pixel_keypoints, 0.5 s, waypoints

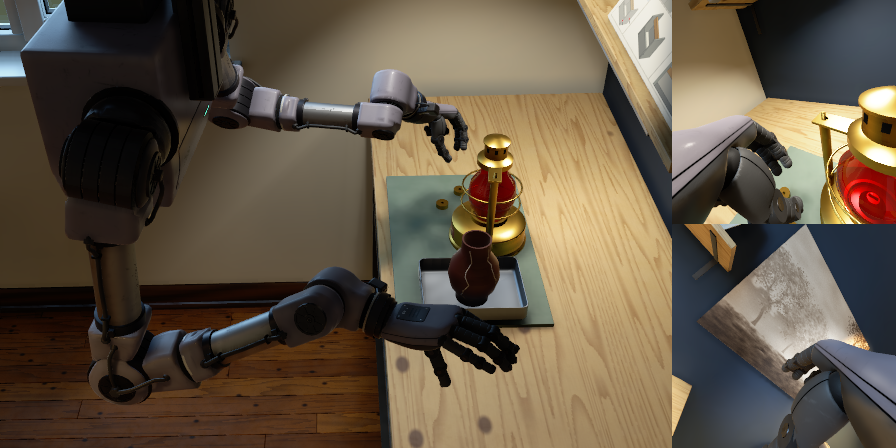R 194 197 1241, 63 75 18, 68 -43 -59, 96, tips 15 -12 123, 26 105 124, 5 106 125, -16 106 122, -40 102 103. L 248 -155 1884, 35 83 44, -60 55 -58, 33, tips 15 -23 124, 23 -72 125, 5 -72 125, -11 -40 66, -27 -38 59. Base. Camera 1230, -2 -78 -62

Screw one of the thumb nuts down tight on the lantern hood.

R585615500607730500671688500 L627357555613432567634419562t500502500i500499500m500499500r500500501l500500500 B500500500
